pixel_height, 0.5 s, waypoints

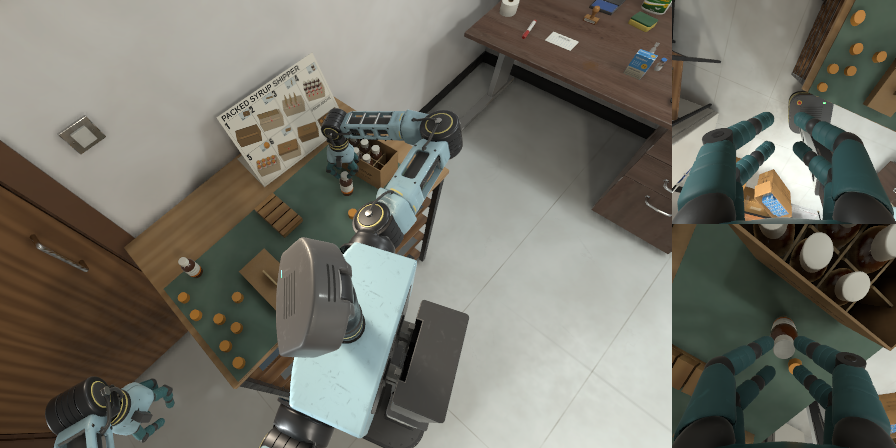R -94 1011 733, 1 100 0, 100 -1 -8, 19, tips 19 -18 131, 19 18 131, -19 18 131, -19 -18 131. L -474 819 20, 0 100 0, 37 0 93, 20, tips 19 18 131, 19 -18 131, -19 -18 131, -19 18 131. Base. Camera 1148, -11 88 47, 99 12 0

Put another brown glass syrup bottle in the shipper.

R344173116501500500483t500510500i500492500m500491500r500507500 L156408329500500500501t500500500i500499500m500499500r500501500 B500500500
